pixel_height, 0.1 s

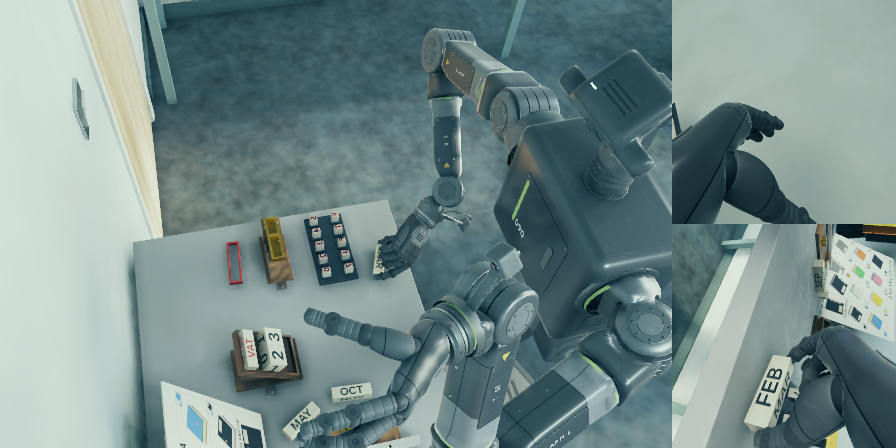R 146 1331 814, -70 71 9, -13 0 -99, 52, tips 15 0 125, 15 91 126, 6 44 67, -10 40 59, -21 39 53. L -1 602 244, -99 -11 1, 1 9 100, 96, tips 15 12 123, 21 -106 124, 4 -106 125, -13 -107 122, -28 -104 102. Base. Camera 1354, 3 82 56, 100 -3 0

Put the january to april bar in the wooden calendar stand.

R382255047498501497485t500516500i501484500m500500497r500501498l500501498 L313371752500500500500 B500500500
